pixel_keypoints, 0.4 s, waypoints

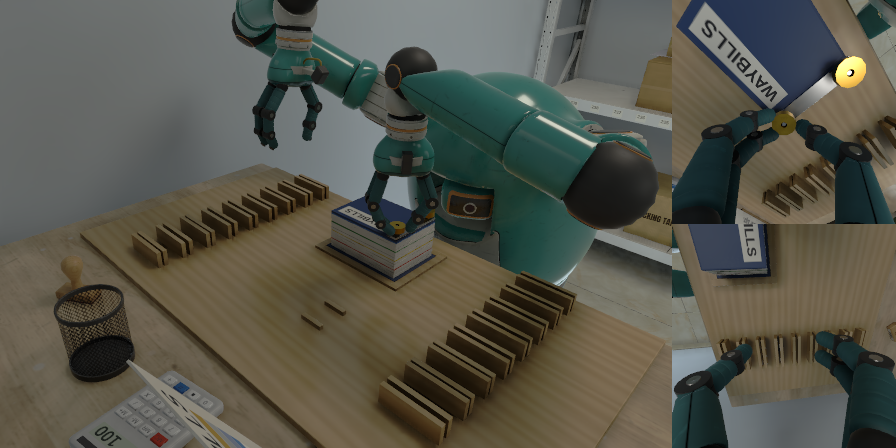R -83 -156 925, -9 91 41, -70 23 -68, 70, tips 0 -45 146, 12 43 147, -12 43 147. L 98 -1 839, -2 88 47, 100 2 1, 19, tips 0 21 145, 12 -17 147, -12 -12 146. Base. Camera 512, 2 -88 -48

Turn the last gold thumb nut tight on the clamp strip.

R456262500475361507428372493t500490500i500510500m500510500 L570366480581475482545475481t500506500i500491500m500485500
